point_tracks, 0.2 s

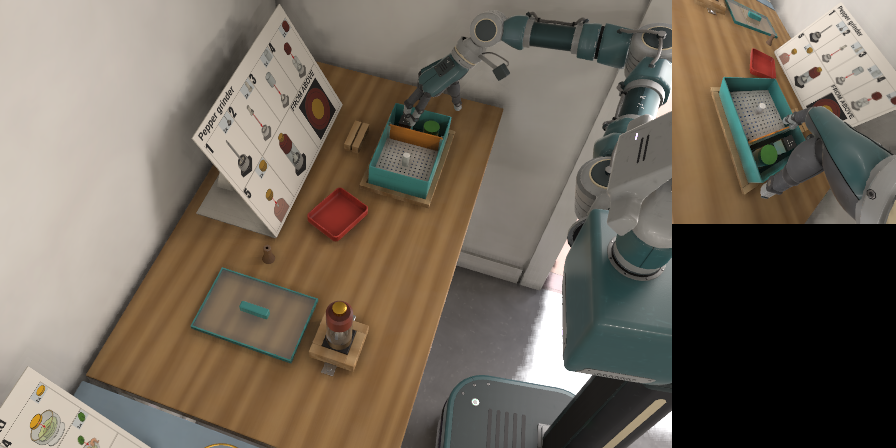R 221 -252 1508, -1 57 82, -94 27 -20, 96, tips 15 -12 123, 24 105 125, 6 104 126, -10 40 66, -21 39 60. Base. Camera 1205, 0 -57 -82
0: (440.4, 71.3, 1.409)
1: (456.5, 105.3, 1.519)
2: (409.5, 117.7, 1.496)
3: (0.015, -0.012, 0.123)
4: (0.024, 0.105, 0.125)
5: (0.006, 0.104, 0.126)
6: (-0.010, 0.040, 0.066)
7: (-0.021, 0.039, 0.060)
base: (0.000, 0.000, 0.000)

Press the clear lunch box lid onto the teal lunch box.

0: (432.9, 77.6, 1.396)
1: (446.3, 111.6, 1.506)
2: (405.5, 124.0, 1.483)
3: (0.015, -0.001, 0.125)
4: (0.024, 0.093, 0.126)
5: (0.006, 0.094, 0.125)
